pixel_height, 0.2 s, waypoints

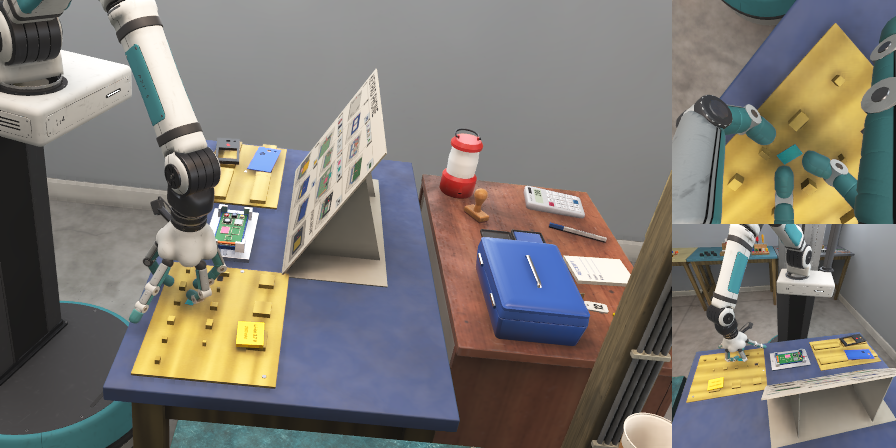R -185 768 1019, -7 99 8, 97 9 -21, 35, tips 0 -25 133, 109 -35 133, 15 20 132, -15 21 133, -113 -37 129. Base. Camera 786, 6 51 86, 99 -12 0

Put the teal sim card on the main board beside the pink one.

R186289020498500499499t500501500i504499496m500500500r500500500l500500500 B500500500
